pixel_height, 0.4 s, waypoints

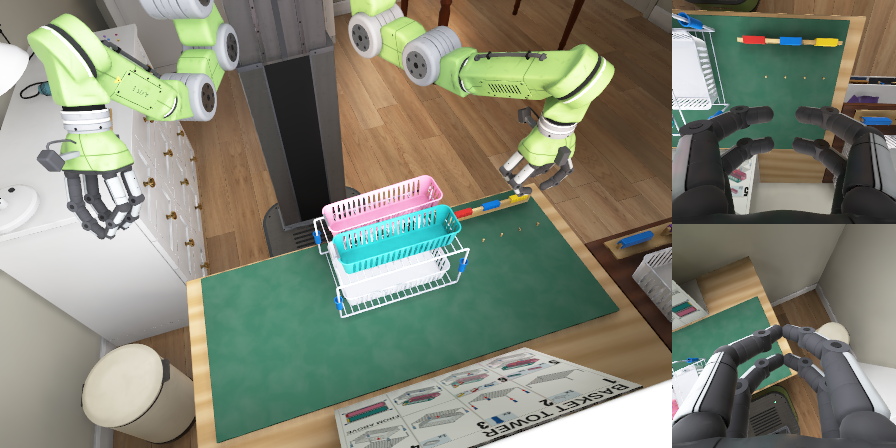R -392 486 373, -6 85 -53, -99 0 11, 0, tips 19 -8 146, 18 5 147, -18 6 146, -18 -7 146. L 350 650 554, 1 100 -1, 96 -1 28, 20, tips 19 18 130, 18 -18 130, -18 -18 131, -18 17 131. Base. Camera 870, -6 80 59, 100 8 0

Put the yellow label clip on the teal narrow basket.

R116225385500500501501t500503499i500496498m500496498r500503498 L531186215500500501499t500500500i500500500m500500500r500500500 B494488499
